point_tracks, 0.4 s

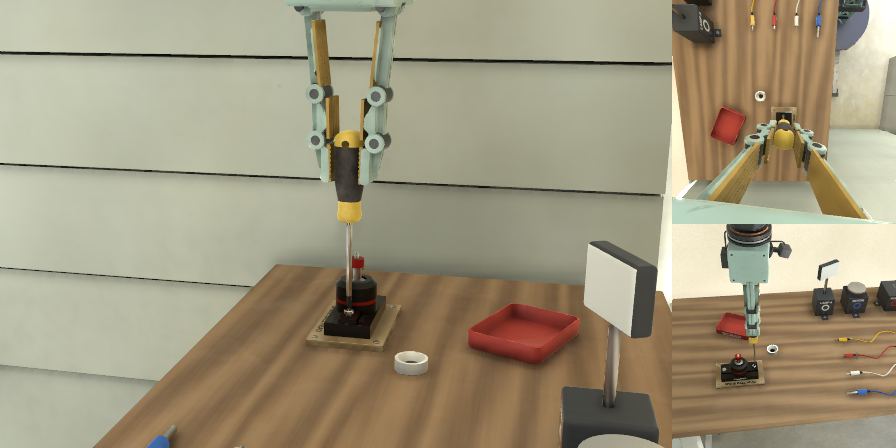R 15 -71 957, 0 97 25, -94 -9 33, 30. Camera 1234, 0 -97 -25
0: (349.0, 46.9, 0.928)
1: (370.2, 159.8, 0.949)
2: (326.8, 156.9, 0.966)

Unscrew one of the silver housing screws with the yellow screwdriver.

0: (348.5, 47.0, 0.928)
1: (358.0, 161.2, 0.941)
2: (337.4, 155.5, 0.975)
